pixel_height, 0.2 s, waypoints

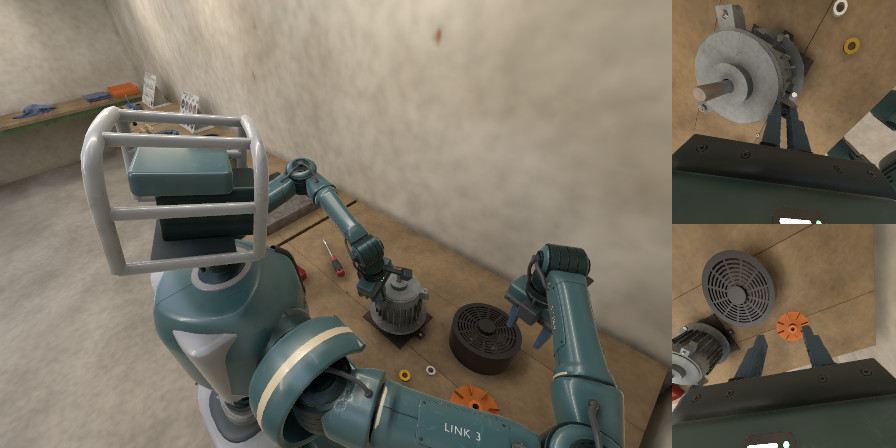R 347 617 372, -1 100 1, 51 1 -86, 50. L 60 697 551, 15 98 12, -55 19 -81, 10. Base. Camera 869, -6 61 79, 100 10 0

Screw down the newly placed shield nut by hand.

R524331253 L380295174495464495515 B500500500
